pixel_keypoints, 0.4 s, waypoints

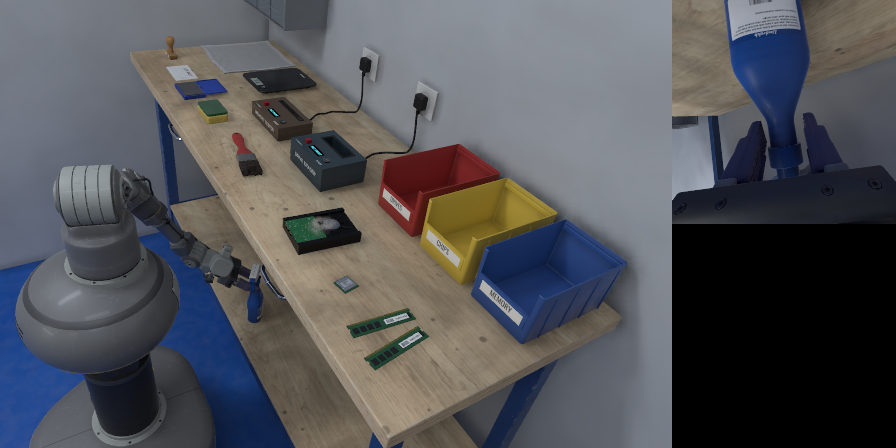R -270 199 1701, 81 46 35, 0 -61 79, 42. Camera 1611, 10 -79 -60

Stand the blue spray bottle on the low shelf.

R376563499407598497409576501
